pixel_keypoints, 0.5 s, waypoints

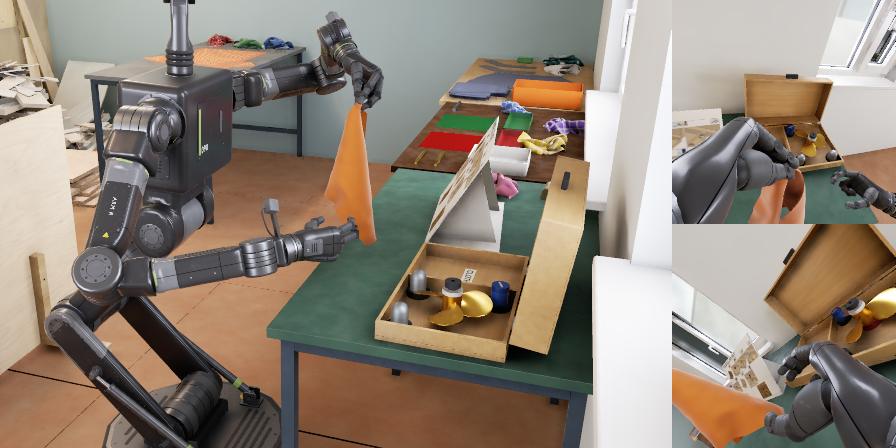R -2 -4 1640, 26 -34 90, 97 11 -24, 50, tips 15 14 124, 23 80 125, 6 79 125, -10 40 66, -22 39 60. L 57 -284 1753, -19 90 -39, -97 -11 23, 0, tips 14 -43 126, 26 -49 125, 4 -52 126, -10 -43 56, -22 -42 51. Base. Camera 1556, 2 -93 -36

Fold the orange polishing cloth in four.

R483526500482493501516499500t500500500i500500500m500500500r500500500l500500501 L532253500519316500528317500t503474490i495511496m501511494r499500500l501501501 B493392502
